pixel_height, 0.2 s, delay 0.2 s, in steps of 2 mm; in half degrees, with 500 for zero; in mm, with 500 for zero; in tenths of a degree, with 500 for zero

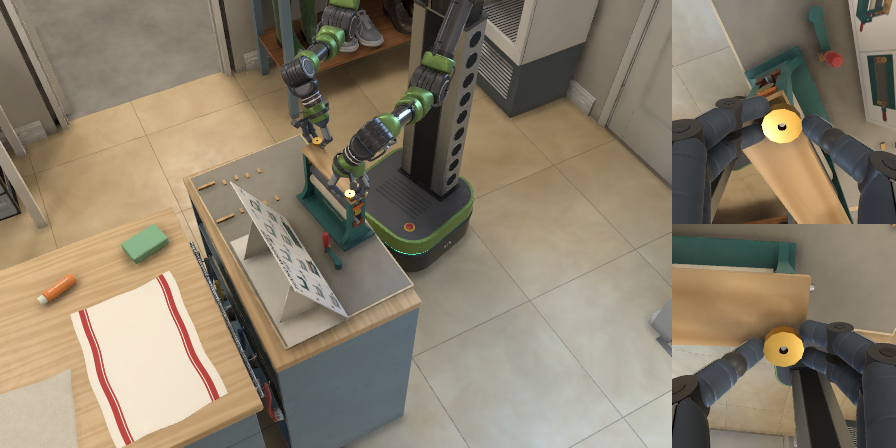R -87 1465 1466, -1 100 1, -68 -2 73, 26, tips 0 -23 144, 12 20 146, -12 20 146. L 9 1464 1252, 1 100 0, -100 1 -6, 25, tips 0 22 144, 12 -19 146, -12 -21 146. Base. Camera 2571, -2 79 62, 100 2 0

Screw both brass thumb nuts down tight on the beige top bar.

R317140553499444498481t500512496i500491497m500490497 L348192554499445501480t500486495i500512496m500512496 B500500500
